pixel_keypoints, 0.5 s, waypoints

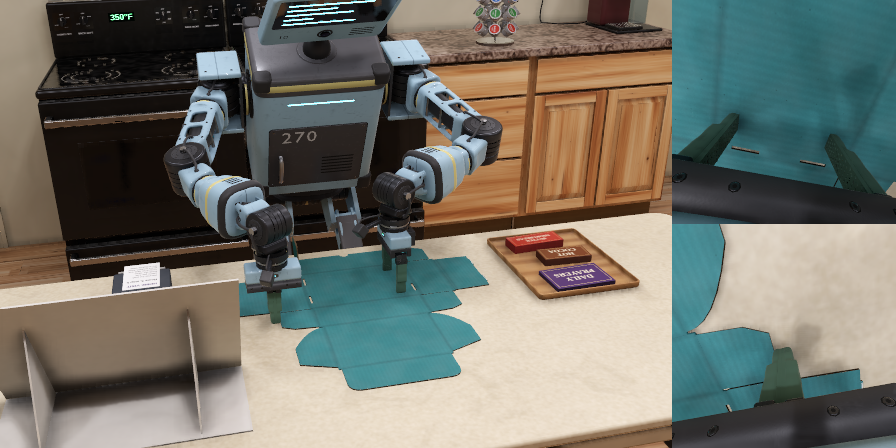R -126 192 1569, 3 92 40, -98 10 -18, 0. L 131 118 1714, 3 91 40, -22 -39 90, 100. Base. Camera 1559, -3 -91 -40

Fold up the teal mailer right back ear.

R437552497446628498436630498 L556510503548563504564600501 B500500500
